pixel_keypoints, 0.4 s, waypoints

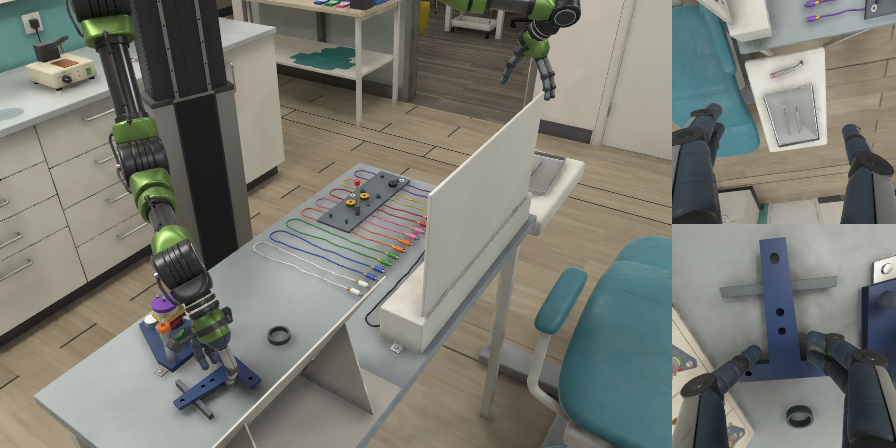R -230 286 1156, 3 83 56, -70 -38 60, 49, tips 0 -34 145, 12 32 146, -12 32 146. L 523 -377 1614, 2 83 56, -63 -42 65, 126, tips 0 75 145, 12 -74 147, -12 -74 147. Base. Camera 909, -3 -83 -55

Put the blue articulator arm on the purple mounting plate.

R375654505391731509376709500t500512499i500490499m500491499 L695229500 B500500500
